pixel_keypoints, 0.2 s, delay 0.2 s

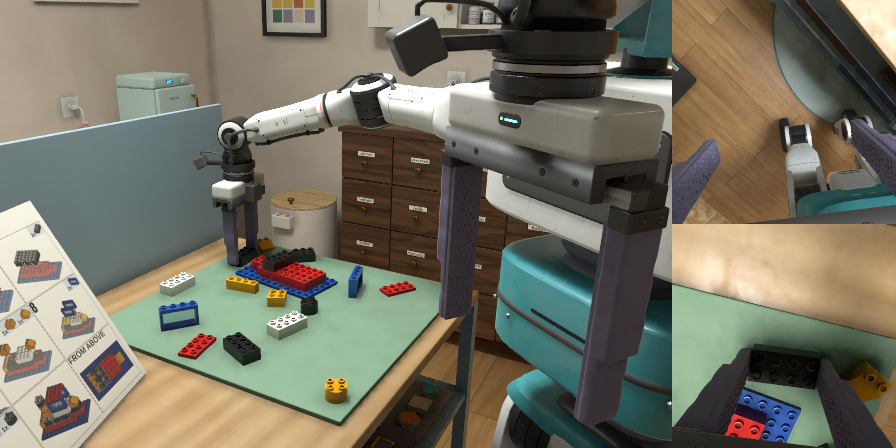R -201 62 1301, 0 94 33, 41 -30 86, 63. L 121 80 407, 0 94 33, -42 -30 86, 128. Base. Camera 1354, 0 -94 -33

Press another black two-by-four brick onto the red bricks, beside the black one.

R404456496397544500416527493 L697417500 B500500500
